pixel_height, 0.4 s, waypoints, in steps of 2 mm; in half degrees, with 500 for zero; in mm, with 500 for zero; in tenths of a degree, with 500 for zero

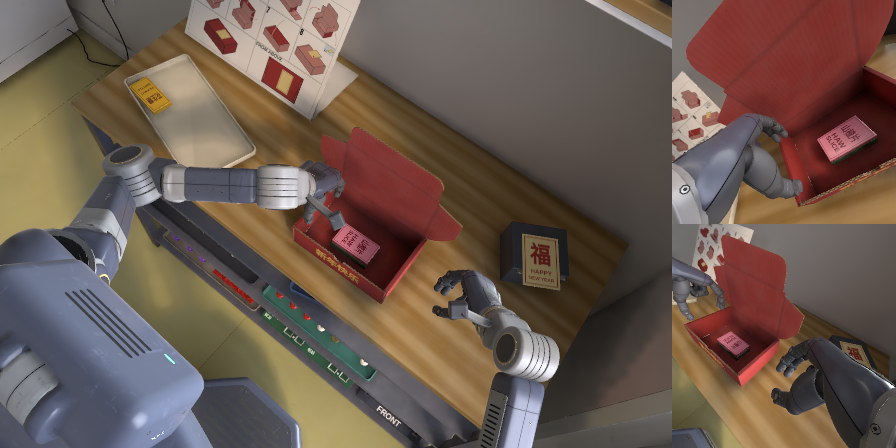R 261 921 311, -41 90 13, 31 1 95, 24, tips 15 27 124, 24 67 125, 7 67 125, -10 40 66, -22 39 60. L 44 960 517, 0 100 0, -59 0 -81, 68, tips 15 -5 125, 23 -89 126, 6 -89 125, -10 -40 66, -21 -39 60. Base. Camera 1889, 7 89 44, 100 -8 0

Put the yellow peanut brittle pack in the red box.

R440298484500500500500t500500500i500500500m500500500r500500499l500500499 L263164463500503500501t500500500i500500500m500500500r500500500l500500500 B500500500
